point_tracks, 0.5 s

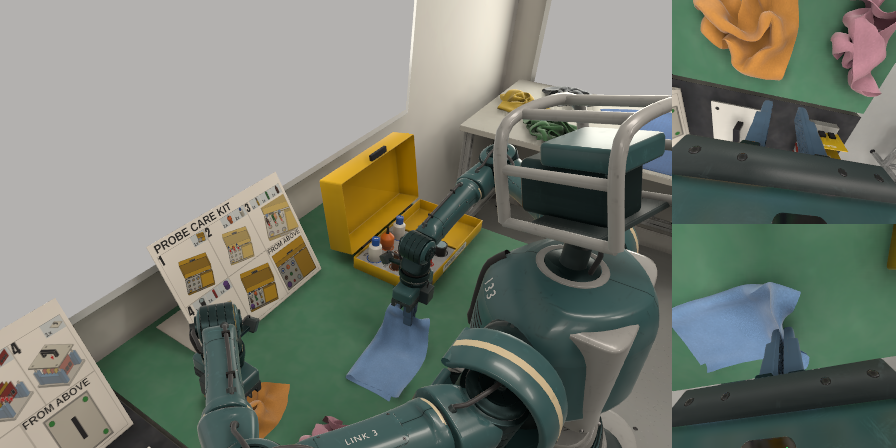R 172 222 1263, -1 82 57, 57 -46 68, 3. L -182 325 947, -1 83 57, 80 34 -49, 30. Base. Camera 1753, 0 -83 -56
0: (412.7, 278.5, 1.194)
1: (405.9, 320.5, 1.255)
2: (410.5, 314.8, 1.270)
10: (224.0, 361.7, 0.879)
11: (241.9, 415.5, 0.935)
12: (221.6, 401.0, 0.959)
base: (0.000, 0.000, 0.000)

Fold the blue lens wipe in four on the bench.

0: (411.3, 277.7, 1.179)
1: (405.8, 318.8, 1.244)
2: (409.9, 313.6, 1.257)
10: (224.2, 361.6, 0.879)
11: (242.0, 415.4, 0.935)
12: (221.7, 400.9, 0.959)
